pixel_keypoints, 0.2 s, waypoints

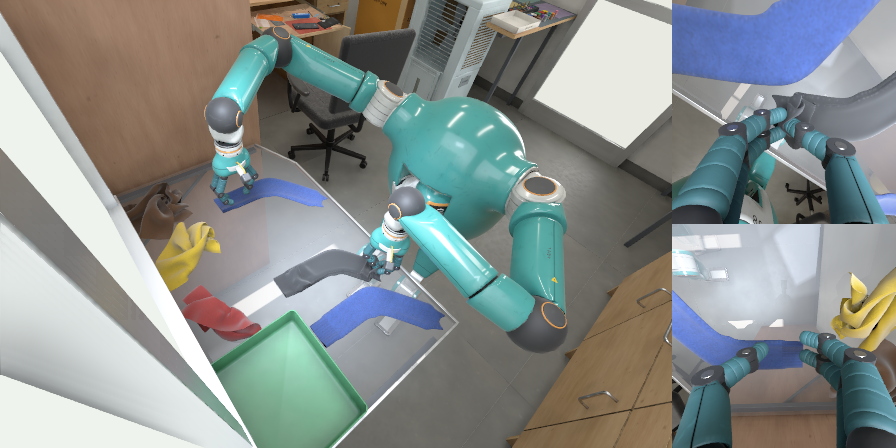R -259 -80 843, -12 61 78, -76 45 -47, 34, tips 0 -26 145, 12 25 147, -12 25 146. L 110 106 813, -12 61 78, -97 -25 4, 0, tips 0 9 146, 12 -5 147, -12 -5 147. Base. Camera 1574, 12 -61 -78

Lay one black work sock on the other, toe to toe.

R395401500411446503391461498t500500500i500500500m500500500 L553518495536557496547561496t500476487i500521489m500518490 B500500500
